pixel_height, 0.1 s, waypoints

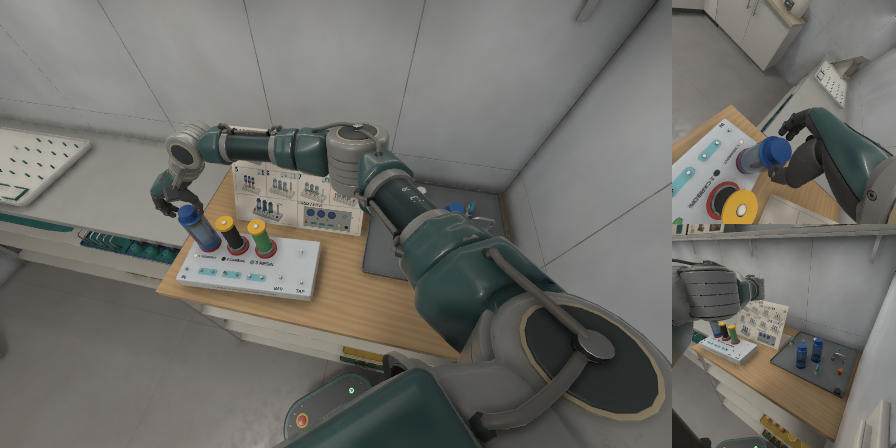R -375 528 397, 1 100 1, -100 1 2, 51, tips 14 14 124, 24 80 126, 6 80 126, -10 40 66, -21 38 58. Base. Head -27 56. Camera 737, 0 83 56, 100 0 0

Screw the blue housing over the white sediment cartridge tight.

R185210209499439500501t500499500i501500500m500500500r500500500l500501500 B500500500 E500500
